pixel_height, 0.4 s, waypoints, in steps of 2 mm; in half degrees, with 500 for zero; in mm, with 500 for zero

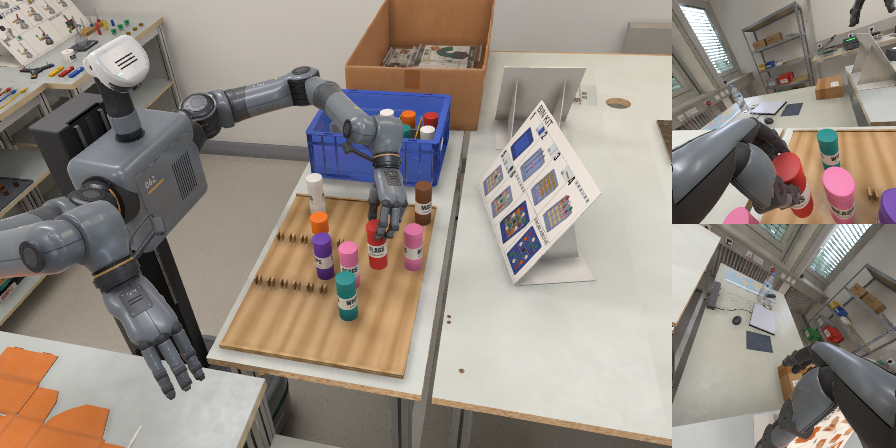R -304 668 530, 0 100 1, 63 1 -77, 96, tips 17 -13 122, 29 106 123, 6 107 125, -18 107 121. L 28 819 976, -28 94 -22, -35 11 93, 37, tips 16 -19 124, 26 -73 125, 6 -72 125, -13 -40 60. Camera 1895, -5 63 77, 100 8 0

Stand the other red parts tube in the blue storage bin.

R172351614500500500500t500500500 L363183567500499501484t502480496i499510498m500509497r500499498
